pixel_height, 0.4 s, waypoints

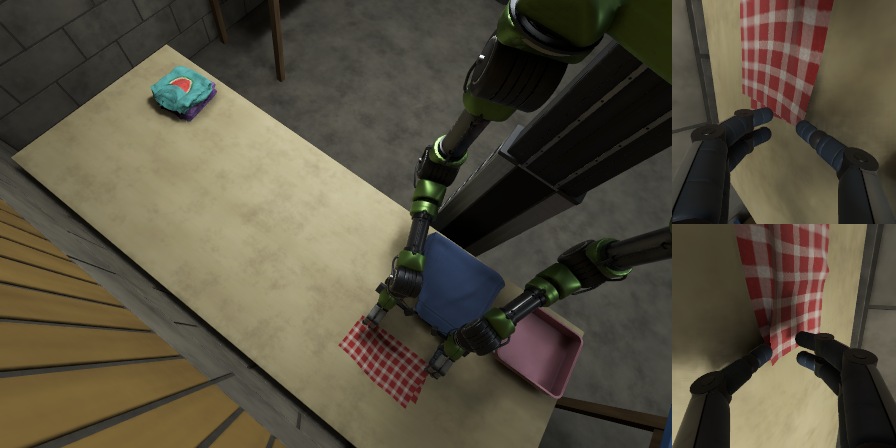R 202 1077 78, -41 72 -55, -43 -69 -58, 24, tips 0 -21 146, 12 20 147, -12 20 147. L 391 1077 -62, -41 72 -56, 43 70 58, 24, tips 0 21 146, 12 -20 147, -12 -20 147. Base. Camera 1113, 8 93 35, 100 -8 0

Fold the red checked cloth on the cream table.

R373316086511500492501t500500500i500500500m500500500 L438365086511500492501t500500500i500500500m500500500
